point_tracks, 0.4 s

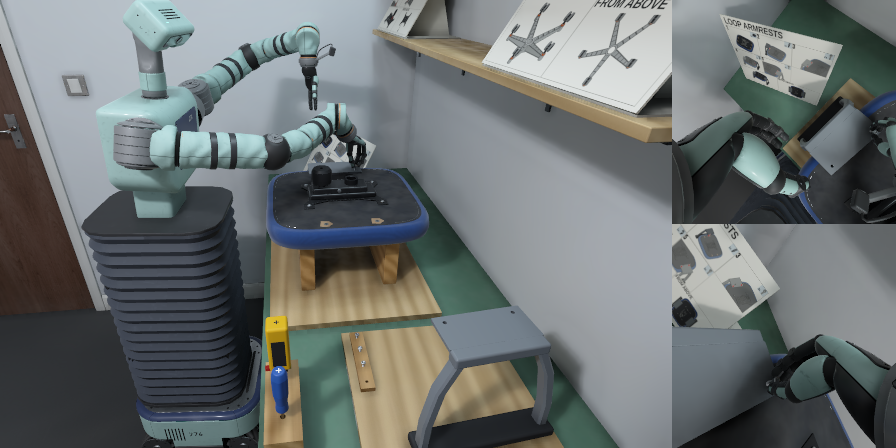R 65 -202 1388, 0 88 48, 76 -31 57, 6, tips 13 30 105, 20 48 105, 5 48 106. L -73 -409 1393, 8 97 -24, 9 -24 -97, 52, tips 12 -7 104, 18 -72 105, 3 -71 105. Base. Camera 767, 0 -88 -48
0: (355.4, 127.2, 1.329)
1: (351.6, 163.5, 1.380)
2: (357.2, 161.7, 1.395)
3: (0.013, 0.030, 0.105)
4: (0.020, 0.048, 0.105)
5: (0.005, 0.048, 0.106)
10: (310.9, 69.7, 1.421)
11: (313.7, 95.4, 1.358)
12: (312.9, 106.7, 1.427)
13: (0.012, -0.007, 0.104)
14: (0.018, -0.072, 0.105)
15: (0.003, -0.071, 0.105)
base: (0.000, 0.000, 0.000)

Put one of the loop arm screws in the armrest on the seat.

0: (355.2, 127.3, 1.328)
1: (351.6, 163.6, 1.379)
2: (356.8, 161.9, 1.393)
3: (0.013, 0.032, 0.104)
5: (0.005, 0.048, 0.105)
10: (310.9, 69.6, 1.421)
11: (313.7, 95.4, 1.358)
12: (312.9, 106.7, 1.427)
